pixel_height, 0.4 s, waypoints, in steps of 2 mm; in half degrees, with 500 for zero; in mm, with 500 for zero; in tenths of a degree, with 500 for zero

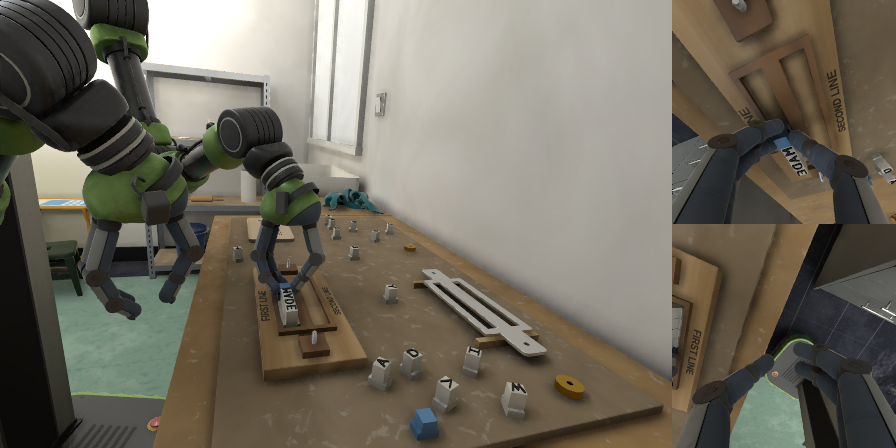R -192 185 332, 0 100 0, -72 0 -70, 21, tips 0 -19 145, 12 18 146, -12 18 146. L -58 221 458, 2 97 -25, 97 -7 -22, 7, tips 0 13 145, 12 -9 146, -12 -13 146. Base. Camera 1080, 2 27 96, 100 -7 0

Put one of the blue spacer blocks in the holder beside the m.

R147294447500500500501t500500500i500500500m500500500 L286286426499499500493t500498499i500500500m500504499 B500500500
